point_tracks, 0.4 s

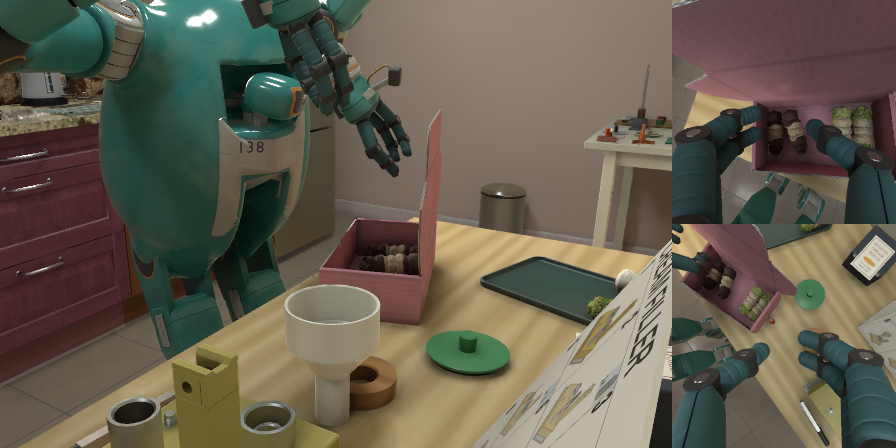R -13 -150 708, 36 83 43, 42 27 -87, 28, tips 0 -23 145, 12 22 146, -12 22 146. L 96 -107 984, 55 78 31, -27 52 -81, 43, tips 0 31 146, 12 -30 147, -12 -30 147. Base. Camera 403, 0 -95 -30
0: (282.6, -6.2, 0.657)
1: (315.8, 93.4, 0.729)
2: (332.2, 96.8, 0.688)
3: (0.000, -0.023, 0.145)
4: (0.012, 0.022, 0.146)
5: (-0.012, 0.022, 0.146)
10: (354.5, 95.5, 0.946)
11: (390.3, 166.1, 0.958)
12: (397.9, 149.3, 1.009)
13: (0.000, 0.031, 0.146)
14: (0.012, -0.030, 0.147)
15: (-0.012, -0.030, 0.147)
base: (0.000, 0.000, 0.000)

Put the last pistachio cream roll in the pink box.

0: (282.8, -6.4, 0.657)
1: (315.9, 93.2, 0.729)
2: (332.4, 96.6, 0.688)
3: (0.000, -0.024, 0.145)
10: (371.7, 32.3, 0.911)
11: (405.2, 107.6, 0.911)
12: (416.7, 95.7, 0.963)
14: (0.012, -0.029, 0.147)
